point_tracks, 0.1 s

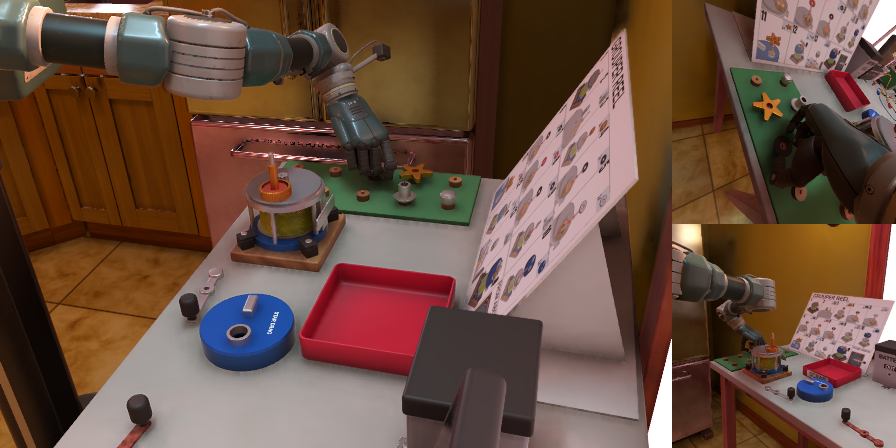R 65 -82 1164, 14 83 55, 46 43 -77, 26, tips 16 18 107, 16 75 108, 6 44 74, -10 41 65, -21 40 59. Base. Camera 554, -6 -85 -52
0: (365.5, 109.0, 1.098)
1: (367.0, 169.2, 1.182)
2: (380.9, 179.7, 1.146)
3: (0.016, 0.018, 0.107)
4: (0.016, 0.075, 0.108)
5: (0.006, 0.044, 0.074)
6: (-0.010, 0.041, 0.065)
7: (-0.021, 0.040, 0.059)
base: (0.000, 0.000, 0.000)

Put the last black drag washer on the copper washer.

0: (365.4, 109.0, 1.098)
1: (368.1, 170.0, 1.179)
2: (379.7, 178.8, 1.149)
3: (0.017, 0.023, 0.107)
4: (0.017, 0.070, 0.108)
